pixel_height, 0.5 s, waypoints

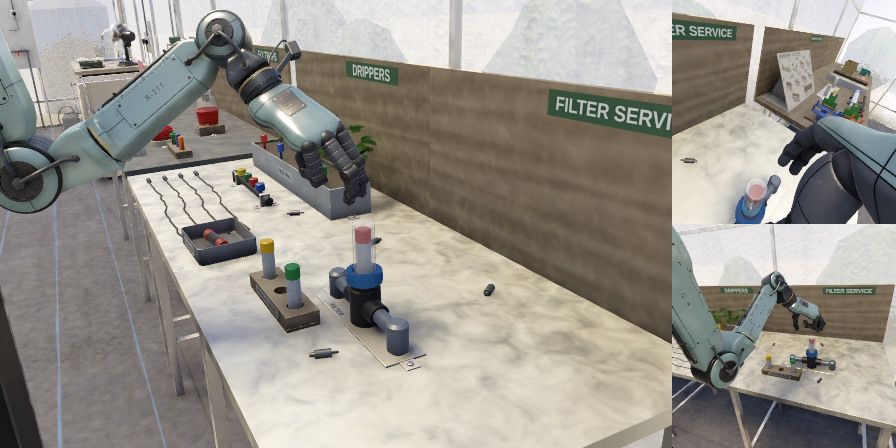R -16 253 861, 24 95 21, 62 2 -78, 73, tips 19 10 148, 31 102 150, 8 102 150, -13 48 80. Base. Camera 500, -2 35 94, 100 5 0

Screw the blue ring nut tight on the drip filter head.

R323176258507489489501t500499500i500500500m500500500r500500500 B500500500
